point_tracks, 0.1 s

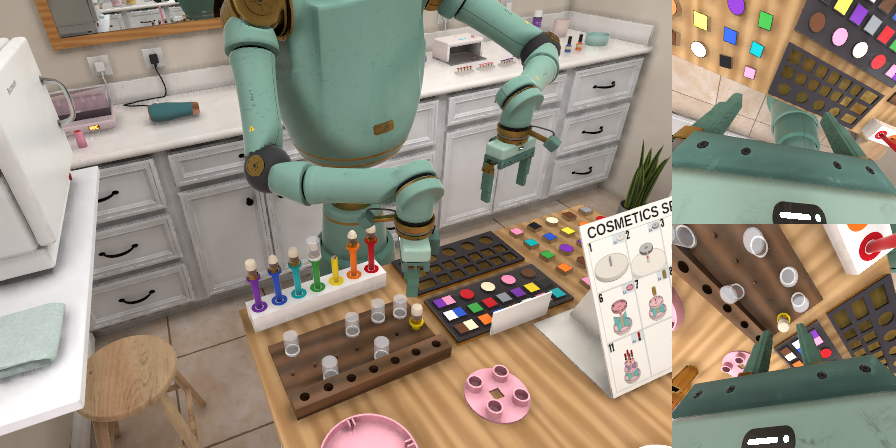R 142 111 882, 5 83 56, 4 -56 83, 35. L 383 -82 1063, 5 83 56, -83 35 -44, 110. Base. Camera 713, -6 -83 -55
0: (412.7, 229.9, 0.815)
1: (411.3, 291.7, 0.859)
2: (408.5, 272.4, 0.904)
10: (511.2, 138.0, 0.996)
11: (483.4, 196.2, 1.034)
12: (521.5, 178.2, 1.091)
base: (0.000, 0.000, 0.000)

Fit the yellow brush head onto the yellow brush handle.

0: (418.6, 240.6, 0.824)
1: (416.8, 301.5, 0.867)
2: (415.0, 282.1, 0.912)
10: (511.1, 138.0, 0.996)
11: (483.2, 196.2, 1.034)
12: (521.3, 178.3, 1.091)
